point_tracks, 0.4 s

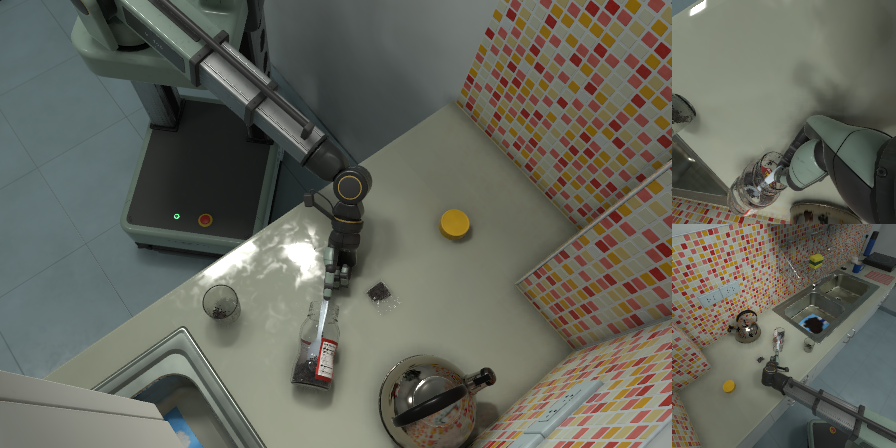R -16 145 1122, -19 92 -35, 3 36 93, 0, tips 15 39 124, 17 52 126, 6 45 64, -10 42 57. Camera 2004, 3 -36 -93
0: (338.0, 239.4, 1.164)
1: (326.7, 292.9, 1.113)
2: (327.1, 295.2, 1.132)
3: (0.015, 0.039, 0.124)
4: (0.017, 0.052, 0.126)
5: (0.006, 0.045, 0.064)
6: (-0.010, 0.042, 0.057)

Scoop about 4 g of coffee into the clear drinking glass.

0: (341.5, 218.8, 1.188)
1: (330.8, 268.8, 1.131)
2: (331.1, 272.1, 1.149)
3: (0.017, 0.047, 0.122)
4: (0.018, 0.044, 0.123)
6: (-0.010, 0.041, 0.058)
